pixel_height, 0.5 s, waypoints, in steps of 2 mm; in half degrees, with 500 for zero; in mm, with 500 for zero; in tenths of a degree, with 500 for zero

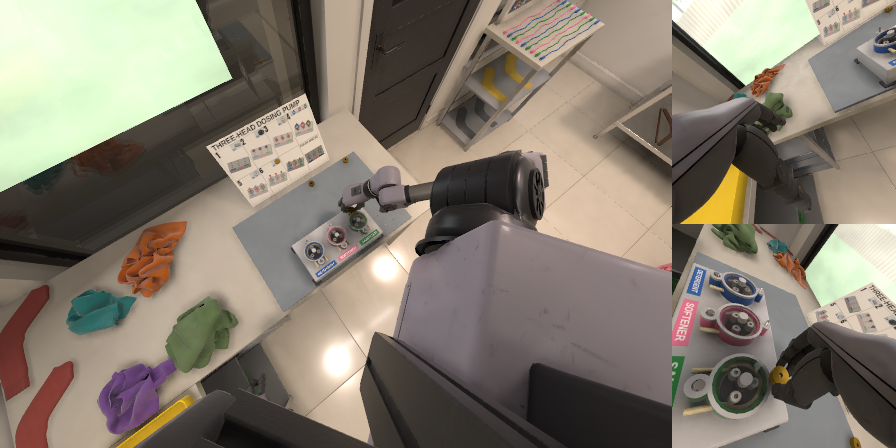R 60 817 332, 0 100 0, -100 0 -2, 19, tips 14 29 124, 22 65 125, 5 62 124, -12 41 57, -27 39 52. L -163 710 -248, 0 100 0, 78 0 -63, 96, tips 15 12 123, 26 -105 124, 5 -106 125, -16 -106 122, -40 -102 103. Base. Camera 1732, 0 95 31, 100 0 0

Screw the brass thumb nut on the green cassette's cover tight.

R350209457500624500485t505511497i499492498m500498499r500501499l500500499 L273396511500500500500 B500500500
